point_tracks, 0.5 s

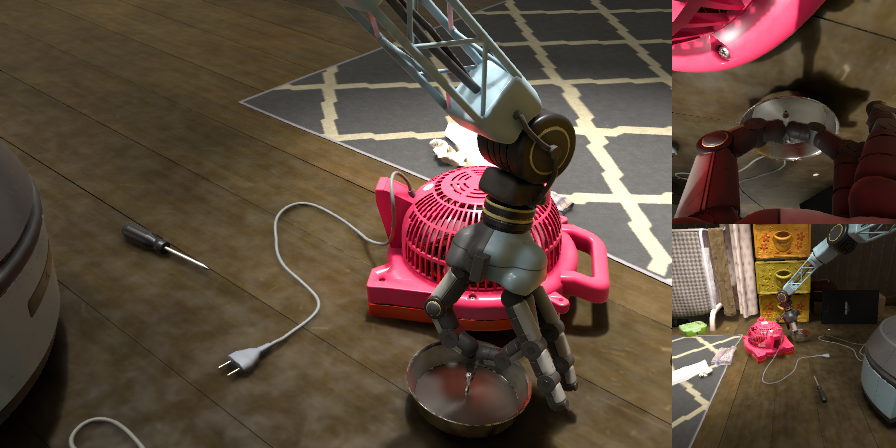R 172 164 975, -15 93 33, 83 30 -47, 0, tips 0 -10 158, 30 111 168, 0 12 160, -30 116 164. Camera 707, 1 -85 -53
0: (494.3, 266.8, 0.935)
1: (466.0, 352.1, 0.980)
2: (480.7, 358.2, 0.970)
3: (0.000, -0.010, 0.158)
4: (0.030, 0.111, 0.168)
5: (0.000, 0.012, 0.160)
6: (-0.030, 0.116, 0.164)

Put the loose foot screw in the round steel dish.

0: (494.4, 266.7, 0.935)
1: (461.1, 349.9, 0.983)
2: (486.0, 360.2, 0.967)
3: (0.000, -0.020, 0.158)
4: (0.030, 0.124, 0.158)
5: (0.000, 0.019, 0.160)
6: (-0.030, 0.124, 0.157)
